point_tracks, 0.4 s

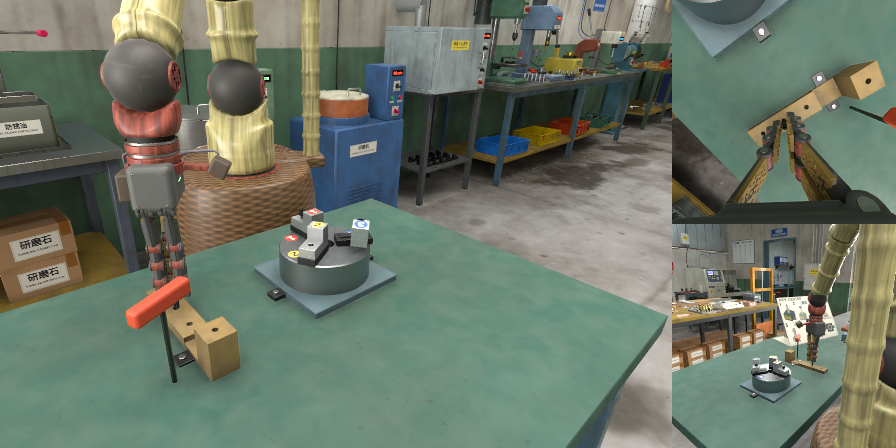R -231 83 612, -1 93 38, 19 37 -91, 8. Camera 388, 2 -91 -41
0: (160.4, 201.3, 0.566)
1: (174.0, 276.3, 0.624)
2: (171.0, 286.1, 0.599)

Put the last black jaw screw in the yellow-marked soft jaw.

0: (213.9, 145.8, 0.558)
1: (221.6, 227.9, 0.613)
2: (224.0, 233.2, 0.596)
